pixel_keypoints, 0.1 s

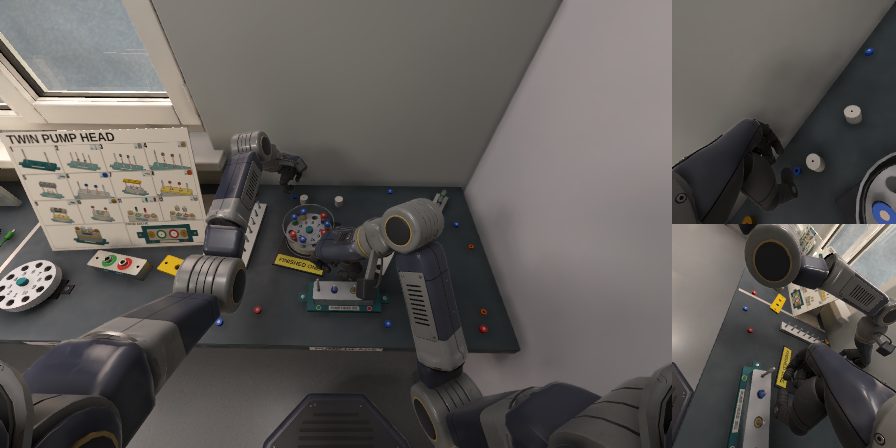R -3 103 576, 0 62 79, -91 -32 25, 5, tips 17 33 106, 18 62 108, 7 44 74, -10 40 66, -22 39 59. L -124 -114 828, 0 62 78, -39 72 -57, 11, tips 17 -28 107, 17 -65 108, 6 -43 74, -10 -40 66, -21 -39 60. Base. Head 0 52. Camera 635, 0 -61 -79

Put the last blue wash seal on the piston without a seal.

R498523500504577499491568501t500500500i500499500m500500500r500500500l500500500 L451399521453454515459441521t500501500i500500500m500500500r500500500l500500500 B500500500
